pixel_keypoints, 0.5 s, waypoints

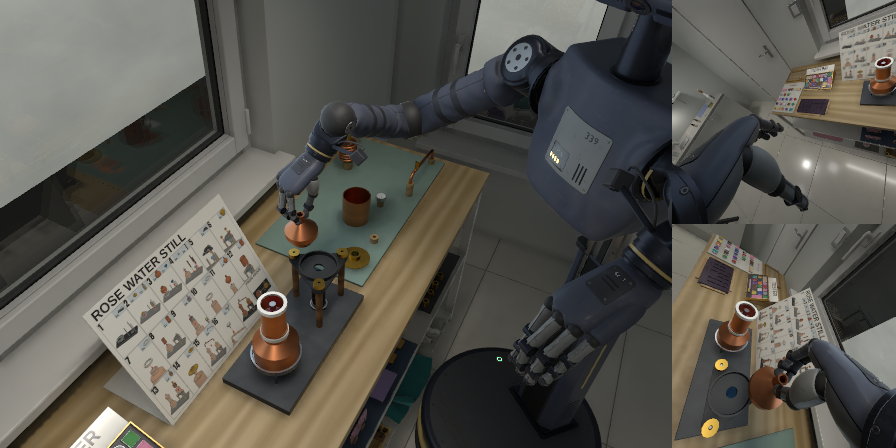R -76 -20 1207, -1 74 67, -83 37 -42, 9, tips 14 35 124, 25 60 126, 5 58 125, -10 43 56, -22 42 51. L 272 147 679, -1 75 67, 94 -21 26, 96, tips 15 12 123, 21 -106 124, 4 -106 125, -13 -107 122, -28 -104 102. Base. Camera 1077, 2 -75 -66

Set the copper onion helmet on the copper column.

R438460381446528388437535389t503517494i497487495m500494497r500500500l500500500 L753578500760660500681698500 B500500500
